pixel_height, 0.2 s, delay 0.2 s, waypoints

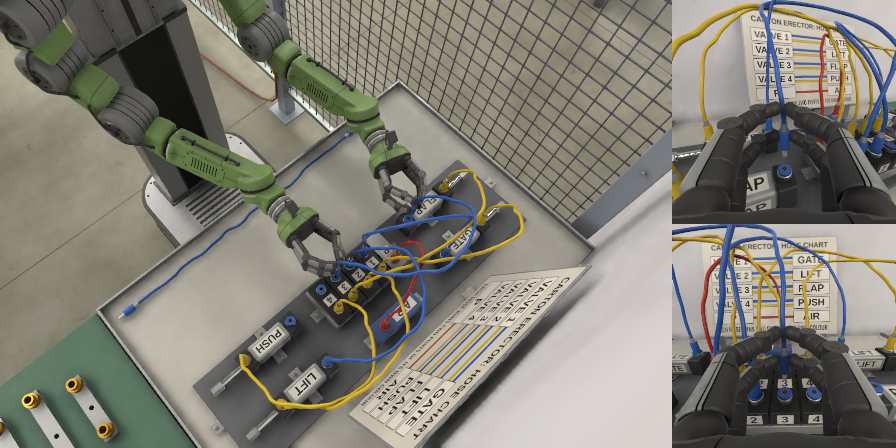R 12 1021 362, 67 -3 -74, -74 0 -67, 0, tips 18 -9 147, 18 7 147, -18 12 146, -18 -13 146. L 181 1020 504, 41 -3 -91, -91 0 -41, 1, tips 18 6 147, 18 -10 148, -18 -11 147, -18 13 147. Base. Camera 1159, 1 91 40, 100 -1 0

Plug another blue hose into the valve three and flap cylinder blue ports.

R333266115500500500499t500513494i500481491m500484493r500515494 L410205116501501501499t500485493i500522490m500519491r500482492 B500500500
